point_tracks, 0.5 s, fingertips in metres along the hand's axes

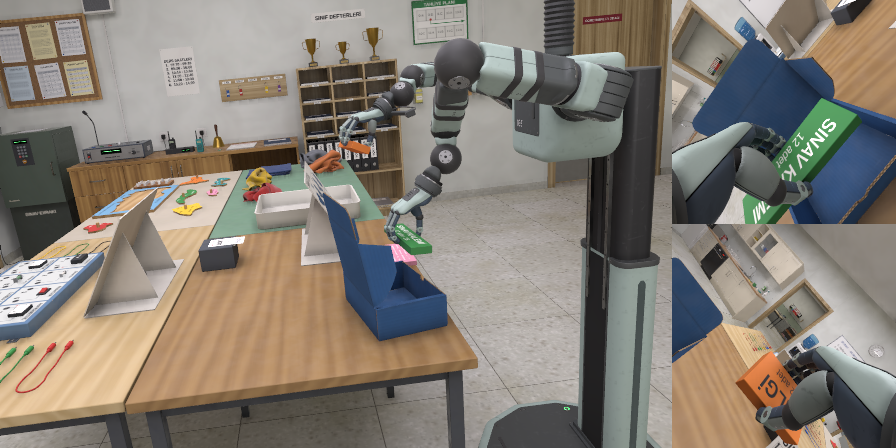R 56 -220 1485, -29 95 10, -87 -22 -44, 51, tips 12 8 105, 17 74 108, 3 71 106, -10 71 102. L 163 29 1255, 7 96 27, 98 -12 17, 45, tips 14 -9 105, 18 -66 105, 4 -66 105, -10 -66 102. Base. Camera 1355, -10 -96 -27
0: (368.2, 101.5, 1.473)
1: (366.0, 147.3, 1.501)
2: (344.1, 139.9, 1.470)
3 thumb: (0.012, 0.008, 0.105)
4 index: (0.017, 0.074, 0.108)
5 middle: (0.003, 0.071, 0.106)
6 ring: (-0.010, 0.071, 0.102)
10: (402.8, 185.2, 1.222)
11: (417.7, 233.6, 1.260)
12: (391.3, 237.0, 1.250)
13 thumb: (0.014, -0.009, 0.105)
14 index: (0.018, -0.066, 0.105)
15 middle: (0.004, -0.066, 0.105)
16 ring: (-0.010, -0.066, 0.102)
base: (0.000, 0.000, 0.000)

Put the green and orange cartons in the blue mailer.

0: (368.2, 101.3, 1.471)
1: (363.8, 146.4, 1.495)
2: (346.4, 140.5, 1.471)
3 thumb: (0.011, 0.024, 0.103)
5 middle: (0.004, 0.058, 0.103)
6 ring: (-0.010, 0.070, 0.102)
10: (388.6, 228.1, 1.259)
11: (403.3, 273.1, 1.298)
12: (384.0, 277.7, 1.287)
13 thumb: (0.013, -0.028, 0.102)
14 index: (0.018, -0.056, 0.104)
15 middle: (0.004, -0.060, 0.103)
16 ring: (-0.011, -0.064, 0.102)
